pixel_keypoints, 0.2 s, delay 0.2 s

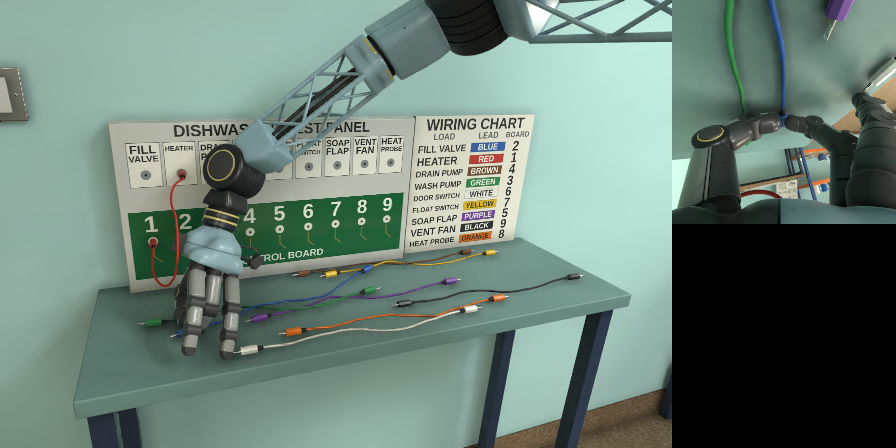R -248 176 783, -26 96 -10, 59 8 -81, 3, tips 0 -16 159, 30 96 175, 0 10 161, -30 96 176. Camera 450, 3 -94 -34

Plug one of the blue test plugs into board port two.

R373554500347650515358662484t500486499i500528482m500516499r500529481
